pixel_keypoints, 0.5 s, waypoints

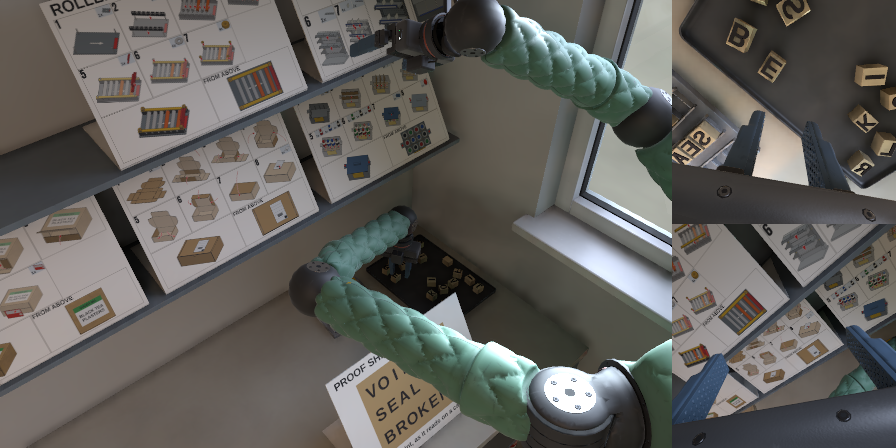R 83 -293 1058, -59 -1 81, 81 3 59, 110. L 195 145 1842, 5 74 67, 93 21 -29, 36. Base. Camera 1442, -5 -74 -67

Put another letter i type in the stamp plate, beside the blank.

R594226500 L597530517603572520586571513 B500500500
